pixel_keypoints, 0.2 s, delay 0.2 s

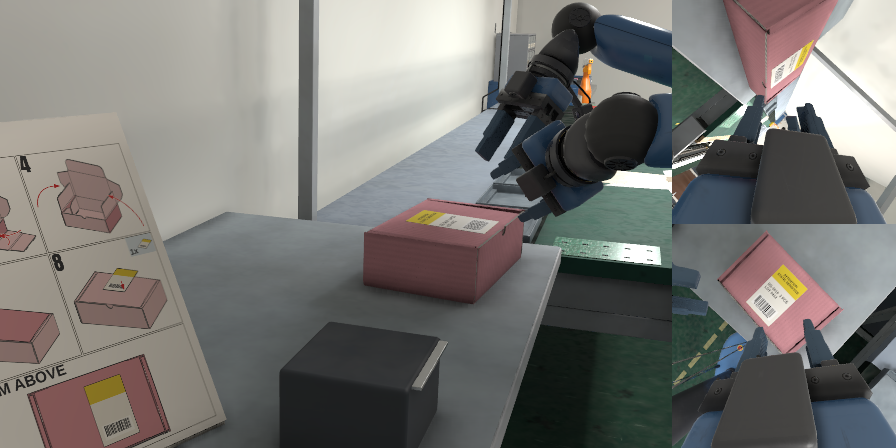R 240 -103 1194, -54 84 -10, -50 -23 83, 53. L 231 -42 1038, -28 23 93, -54 -84 5, 54. Base. Camera 358, 2 -97 -25

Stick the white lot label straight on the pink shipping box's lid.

R713255537694357532653346542 L712338466646370473699447462 B500500500
